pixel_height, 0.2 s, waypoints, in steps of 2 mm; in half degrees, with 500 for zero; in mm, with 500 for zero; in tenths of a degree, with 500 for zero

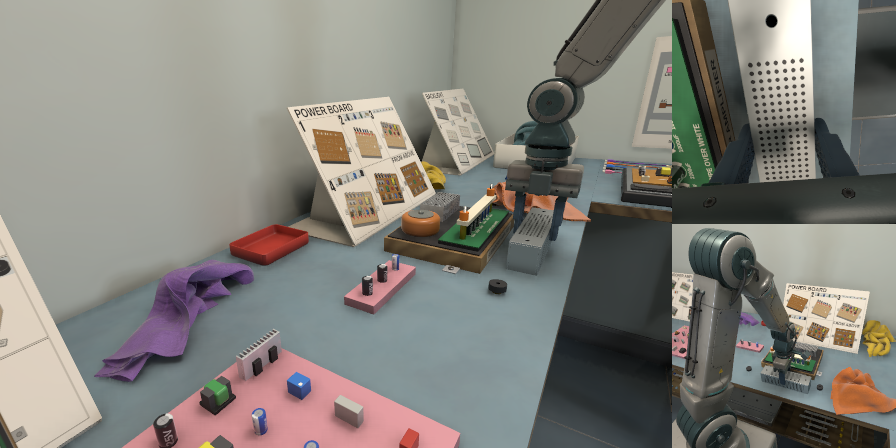R 353 264 645, 0 100 0, 82 0 -58, 48. Base. Camera 1105, -1 35 94, 100 4 0

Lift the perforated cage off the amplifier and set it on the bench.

R534229421500500500516
